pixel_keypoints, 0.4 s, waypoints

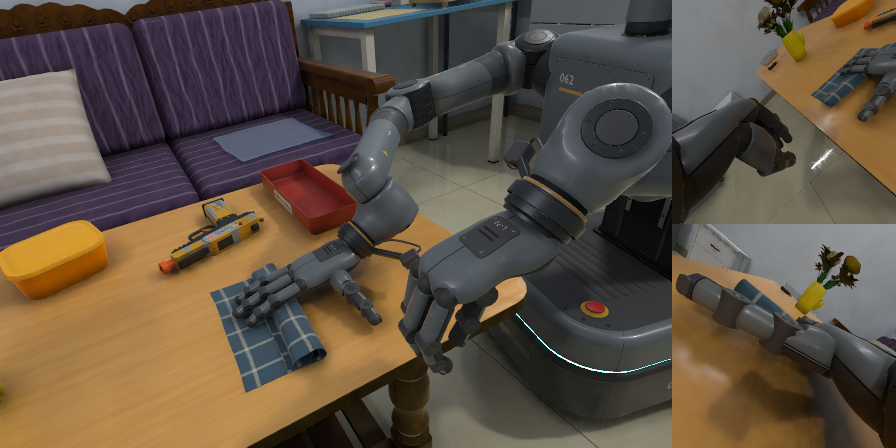R -47 154 660, -23 91 35, -88 -4 -48, 96, tips 125 9 36, 33 142 97, 6 153 101, -22 145 96. L 104 108 412, -2 88 47, 96 -12 26, 14, tips 17 -31 124, 25 -62 125, 6 -62 124, -14 -62 121. Base. Camera 862, -11 -86 -50

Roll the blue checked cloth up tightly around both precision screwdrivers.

R494517488511617490444626492t500501501i500501500m500500500r500500501 L626503500619661498592670501t500500500i500500500m500500500r500500500 B500500500
